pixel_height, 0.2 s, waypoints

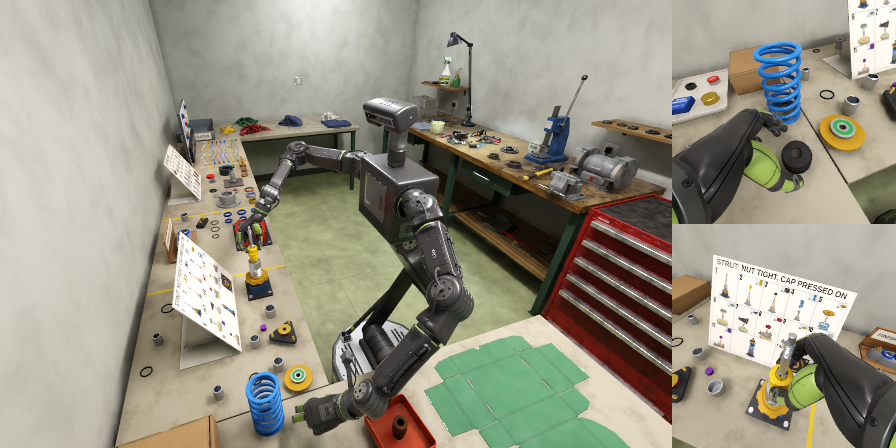R -326 723 1026, 16 89 -43, -94 1 -33, 32, tips 15 21 124, 24 68 125, 6 69 125, -10 43 56, -22 42 51. L -58 881 499, -16 87 47, 95 0 33, 73, tips 15 -3 125, 24 -91 126, 7 -91 125, -10 -40 66, -22 -39 60. Base. Camera 929, 0 51 86, 100 0 0

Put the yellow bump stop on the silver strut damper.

R251247206500500500504t500497500i500503500m500503500r500499501l501499501 L314407031500500500494t500496500i500504500m500505500r500500500l500500500 B500500500
